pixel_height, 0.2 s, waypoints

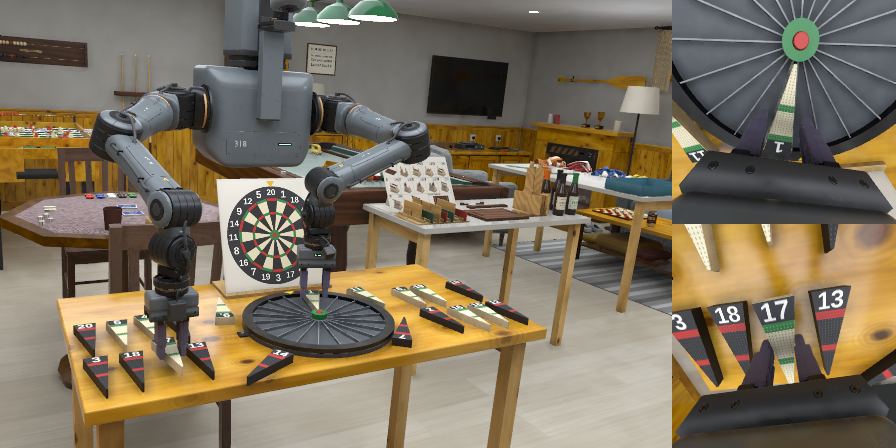R -290 544 1125, 0 100 0, 86 0 51, 31. L -19 537 1497, 1 100 0, -98 1 -18, 45. Base. Camera 586, 2 23 97, 100 -7 0

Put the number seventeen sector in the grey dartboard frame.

R176338064500489500497 L317285066500491500497 B500500500
